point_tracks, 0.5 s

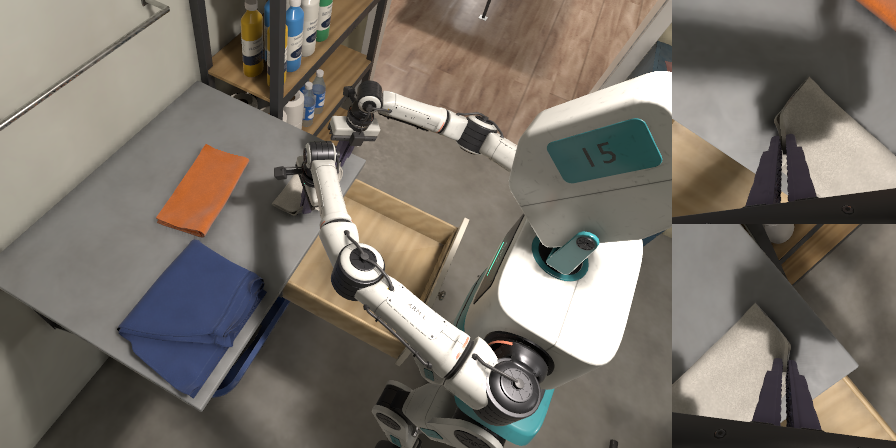R 7 -183 1328, -29 50 82, 93 -5 36, 6. L -81 -46 1227, -18 41 90, -33 -88 33, 7. Base. Camera 1201, 12 -54 -83
0: (350.5, 133.1, 1.230)
1: (333.1, 160.2, 1.323)
2: (341.5, 160.2, 1.333)
10: (310.9, 184.6, 1.120)
11: (303.5, 201.6, 1.232)
12: (306.6, 210.4, 1.223)
base: (0.000, 0.000, 0.000)

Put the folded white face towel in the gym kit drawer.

0: (352.9, 123.3, 1.203)
1: (334.4, 152.3, 1.294)
2: (343.2, 152.7, 1.304)
10: (312.5, 176.7, 1.089)
11: (304.0, 193.9, 1.202)
12: (307.6, 203.0, 1.193)
